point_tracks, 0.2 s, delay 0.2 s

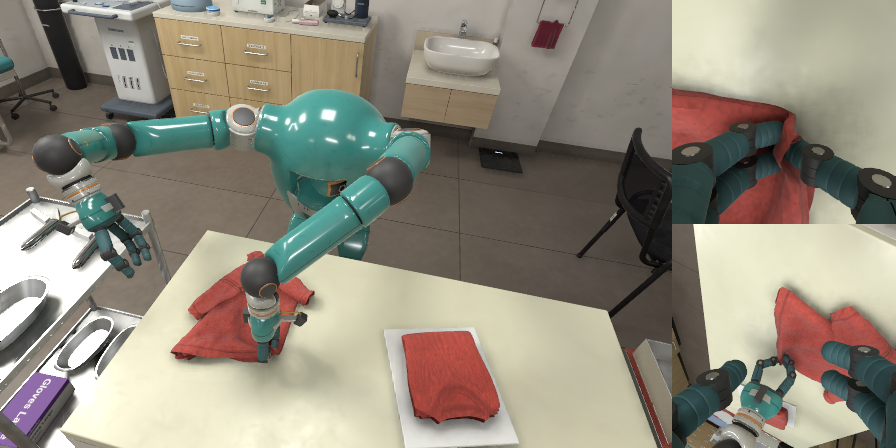R -397 76 782, 43 85 31, -13 -28 95, 53, tips 0 -35 146, 12 34 147, -12 34 147. L -147 272 862, -5 75 65, -7 65 -76, 0, tips 0 7 142, 12 -7 143, -12 -6 143. Base. Camera 1545, 5 -76 -64
0: (95.7, 209.1, 0.745)
1: (126.1, 268.9, 0.747)
2: (139.3, 255.1, 0.817)
3: (0.000, -0.035, 0.146)
4: (0.012, 0.034, 0.147)
5: (-0.012, 0.034, 0.147)
10: (263.9, 315.1, 0.783)
11: (266.4, 352.6, 0.854)
12: (268.3, 344.4, 0.869)
13: (0.000, 0.007, 0.142)
14: (0.012, -0.007, 0.143)
15: (-0.012, -0.006, 0.143)
base: (0.000, 0.000, 0.000)

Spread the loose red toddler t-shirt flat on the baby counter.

0: (95.6, 209.3, 0.745)
1: (125.9, 269.2, 0.747)
2: (139.3, 255.3, 0.817)
10: (264.1, 295.9, 0.752)
11: (266.7, 336.5, 0.823)
12: (268.7, 328.3, 0.838)
13: (0.000, -0.013, 0.131)
14: (0.012, 0.009, 0.136)
15: (-0.012, 0.009, 0.136)
